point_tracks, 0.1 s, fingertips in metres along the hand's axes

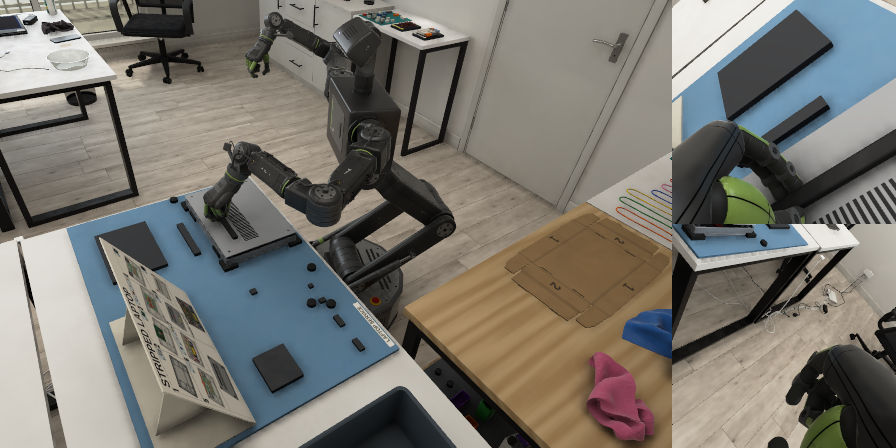R -311 -601 1866, -7 77 63, -59 48 -65, 17, tips 17 24 107, 17 70 108, 7 43 74, -10 40 66, -21 39 59. L -352 -27 1388, -4 71 70, 83 -37 42, 10, tips 16 -34 125, 24 -59 126, 7 -60 125, -10 -43 56, -22 -42 51. Base. Camera 954, 7 -77 -64
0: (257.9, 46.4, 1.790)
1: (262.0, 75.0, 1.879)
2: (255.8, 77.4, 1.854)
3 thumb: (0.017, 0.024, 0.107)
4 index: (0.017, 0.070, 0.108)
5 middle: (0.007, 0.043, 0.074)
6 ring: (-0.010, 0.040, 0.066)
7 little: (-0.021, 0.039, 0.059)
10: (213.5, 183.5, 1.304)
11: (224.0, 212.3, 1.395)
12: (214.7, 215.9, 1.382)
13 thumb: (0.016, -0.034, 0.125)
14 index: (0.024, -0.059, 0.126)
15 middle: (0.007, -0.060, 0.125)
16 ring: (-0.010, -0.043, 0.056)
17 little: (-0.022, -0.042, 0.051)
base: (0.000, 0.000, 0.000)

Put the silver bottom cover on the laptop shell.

0: (257.9, 46.4, 1.790)
1: (262.1, 75.0, 1.879)
2: (255.7, 77.5, 1.854)
4 index: (0.018, 0.069, 0.108)
6 ring: (-0.010, 0.040, 0.065)
10: (213.4, 185.1, 1.306)
11: (222.4, 214.0, 1.395)
12: (216.3, 216.5, 1.387)
13 thumb: (0.019, -0.061, 0.114)
14 index: (0.022, -0.046, 0.120)
15 middle: (0.006, -0.050, 0.121)
16 ring: (-0.011, -0.042, 0.056)
